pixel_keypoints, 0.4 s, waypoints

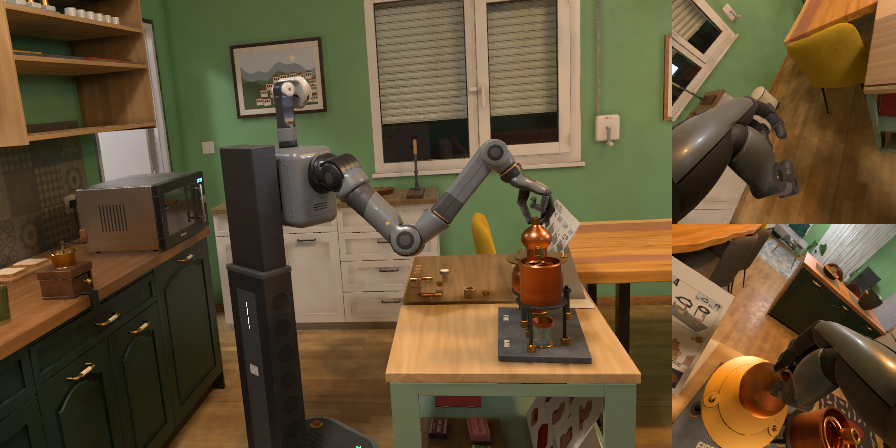R 555 -14 1736, 10 97 21, 96 -4 -29, 13, tips 17 30 123, 25 59 125, 6 60 124, -13 42 57. L -9 -114 2649, 8 98 20, -81 18 -56, 17, tips 17 -23 108, 26 -69 109, 6 -44 75, -13 -40 67. Base. Camera 1464, -8 -98 -20

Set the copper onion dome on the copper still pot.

R696427500693491500702490501t500499500i500501500m500501500r500500500 L495416500493459500500457500t500501500i500500500m500500500r500500499
